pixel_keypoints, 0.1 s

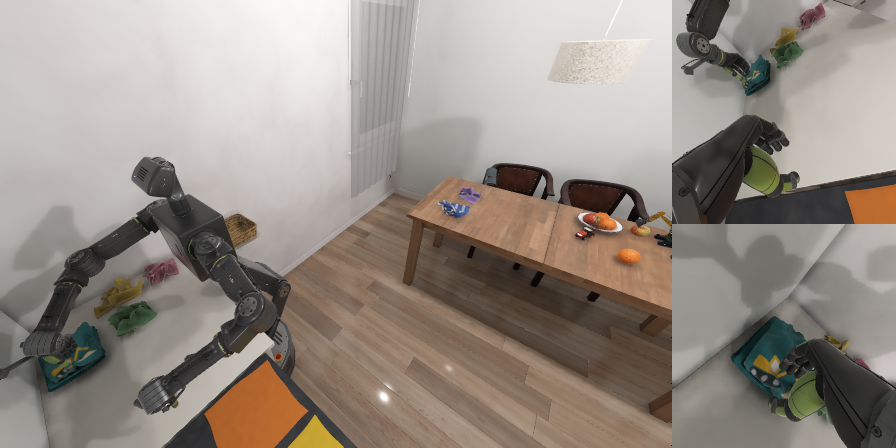R -979 499 916, 3 82 57, -85 -28 45, 44, tips 15 18 125, 21 76 125, 4 76 125, -12 77 121, -27 79 109. L -522 547 788, 3 82 58, 89 23 -38, 41, tips 15 -19 124, 21 -75 126, 4 -75 125, -13 -76 121, -28 -77 109. Base. Camera 1774, -4 -81 -58

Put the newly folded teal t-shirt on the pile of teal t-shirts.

R202667490230702489222688493t500500500i500500500m500499500r500500500l500500500 L316734500340768498326751502t500500500i500500500r500500500l500500500 B500500500
